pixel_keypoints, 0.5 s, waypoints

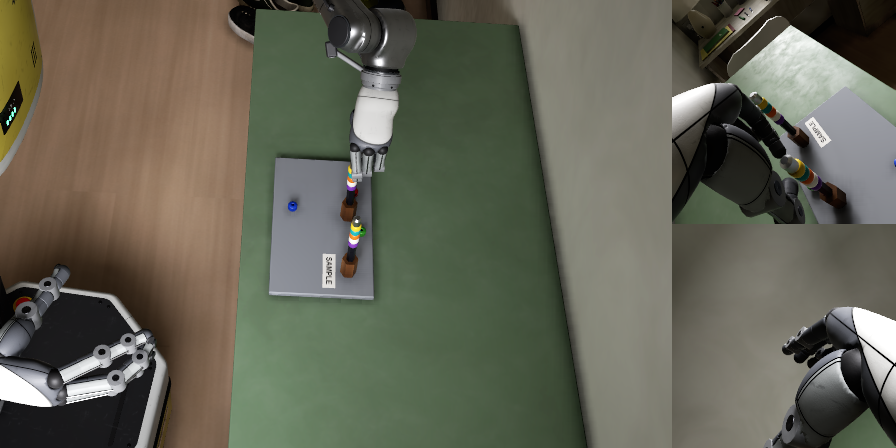R -241 85 1015, 64 -63 44, 77 57 -29, 104, tips 9 -10 133, 25 112 135, 7 113 135, -11 113 131. L 37 -98 1685, -9 59 80, 8 -80 60, 12, tips 16 -31 122, 18 -71 123, 7 -47 80, -11 -43 71. Base. Camera 1444, 9 -59 -80

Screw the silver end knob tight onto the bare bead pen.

R172747500222570500306678500 L525341501515399502520424501t500501500i500500500m500500500r500500500 B500500500
